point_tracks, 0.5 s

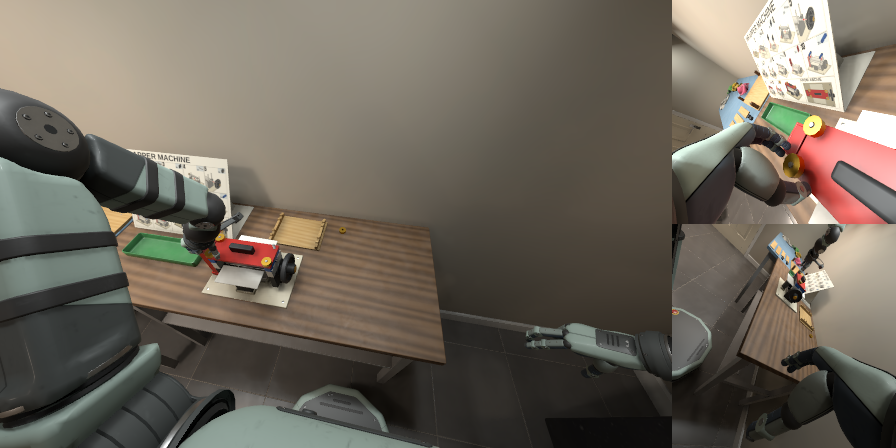R 430 257 434, 0 66 75, -81 -44 38, 79, tips 13 -7 104, 20 85 106, 5 85 105, -9 34 55. L -361 81 638, 0 66 75, 90 33 -29, 46, tips 13 -10 104, 20 -68 105, 5 -68 105, -8 -34 55. Base. Camera 685, 0 -66 -75
0: (615.0, 338.7, 0.344)
1: (589.0, 373.5, 0.415)
2: (527.7, 339.5, 0.453)
3: (0.013, -0.007, 0.104)
4: (0.020, 0.085, 0.106)
5: (0.005, 0.085, 0.105)
6: (-0.009, 0.034, 0.055)
10: (187.1, 223.5, 0.548)
11: (216.6, 255.6, 0.628)
12: (199.8, 247.2, 0.647)
13: (0.013, -0.010, 0.104)
14: (0.020, -0.068, 0.105)
15: (0.005, -0.068, 0.105)
16: (-0.008, -0.034, 0.055)
base: (0.000, 0.000, 0.000)

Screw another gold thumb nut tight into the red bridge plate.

0: (615.3, 338.8, 0.344)
1: (589.2, 373.7, 0.415)
2: (527.9, 339.6, 0.453)
4: (0.020, 0.084, 0.105)
10: (187.9, 221.9, 0.552)
11: (215.9, 253.5, 0.633)
12: (201.5, 246.2, 0.650)
13: (0.013, -0.015, 0.104)
14: (0.020, -0.063, 0.105)
15: (0.005, -0.063, 0.105)
